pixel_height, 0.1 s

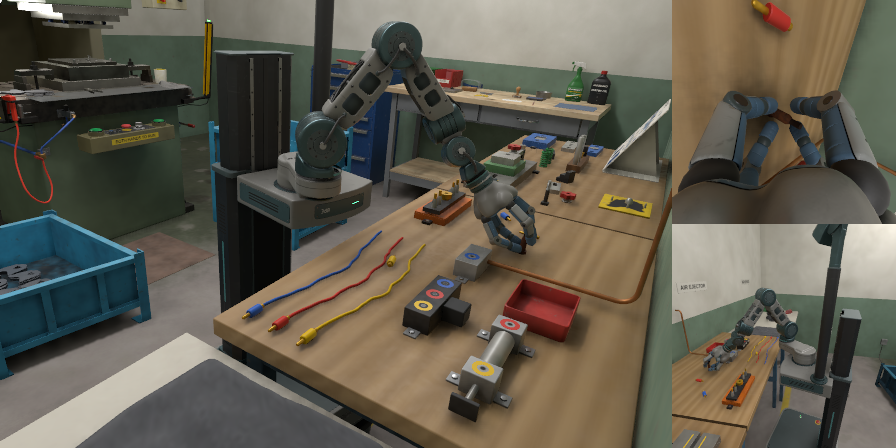R 472 456 1040, 65 71 -28, 18 -49 -85, 30, tips 0 -25 158, 25 0 158, 0 25 158, -25 0 158. Base. Camera 492, 2 39 92, 100 -5 0

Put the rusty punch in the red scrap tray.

R522241030500500500499t500500500i499500499m500500499r501500499 B500500500
